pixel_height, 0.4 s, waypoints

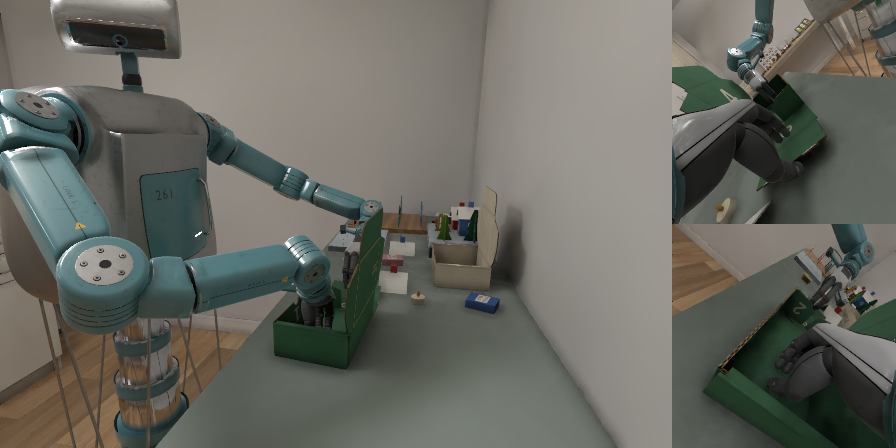R -34 395 686, 0 100 -1, 31 1 95, 17, tips 17 29 124, 21 60 124, 5 62 124. L 46 381 942, -8 96 -26, 29 27 92, 45, tips 15 -17 124, 21 -77 126, 4 -77 125. Base. Camera 412, 0 23 97, 100 -1 0

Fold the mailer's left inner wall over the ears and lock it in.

R316341004501500500499t498502500i500503501m500502500 L349275060502500500499t500500500i500500500m500500500 B500500500
